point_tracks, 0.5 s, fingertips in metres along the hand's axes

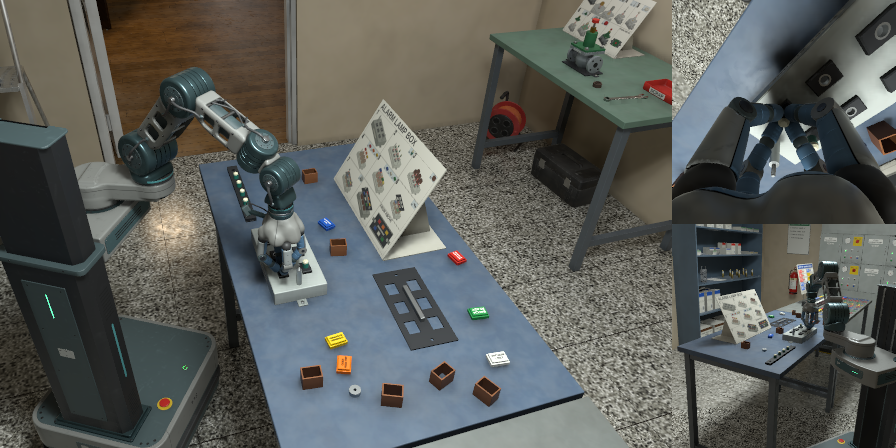R -134 102 1487, -4 80 60, 95 -16 28, 10, tips 0 -14 157, 14 0 157, 0 15 157, -15 0 157. Base. Camera 1045, 3 -80 -60
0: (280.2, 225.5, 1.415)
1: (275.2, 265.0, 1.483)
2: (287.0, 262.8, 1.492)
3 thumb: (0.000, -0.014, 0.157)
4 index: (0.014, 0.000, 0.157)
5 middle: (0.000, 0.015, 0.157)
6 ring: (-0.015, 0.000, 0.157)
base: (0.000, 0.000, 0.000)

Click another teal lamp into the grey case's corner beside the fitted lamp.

0: (280.2, 220.6, 1.407)
1: (269.9, 261.6, 1.471)
2: (292.1, 257.5, 1.486)
3 thumb: (0.000, -0.033, 0.157)
4 index: (0.032, 0.000, 0.157)
5 middle: (0.000, 0.032, 0.157)
6 ring: (-0.033, 0.000, 0.157)
